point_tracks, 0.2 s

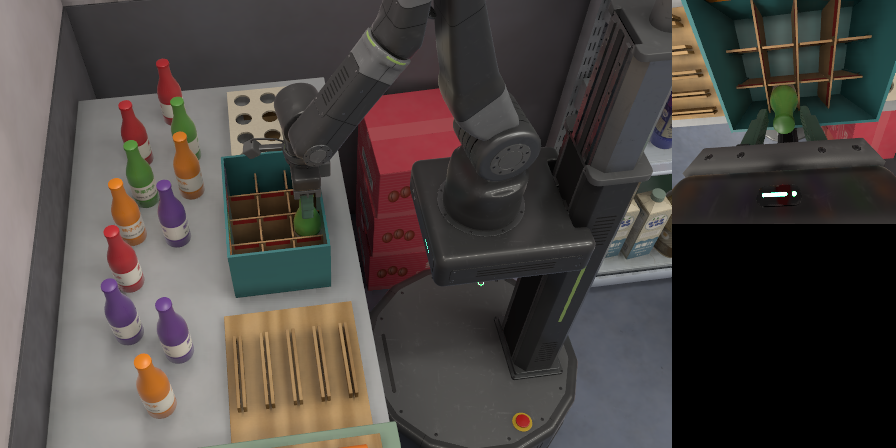R -55 -43 1405, 0 61 80, -14 -79 60, 46. Base. Camera 1238, 0 -61 -79
0: (302.4, 155.3, 1.310)
1: (306.9, 213.7, 1.385)
2: (302.8, 185.8, 1.425)
base: (0.000, 0.000, 0.000)

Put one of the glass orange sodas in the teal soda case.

0: (301.4, 150.9, 1.301)
1: (306.0, 209.9, 1.376)
2: (302.0, 182.0, 1.416)
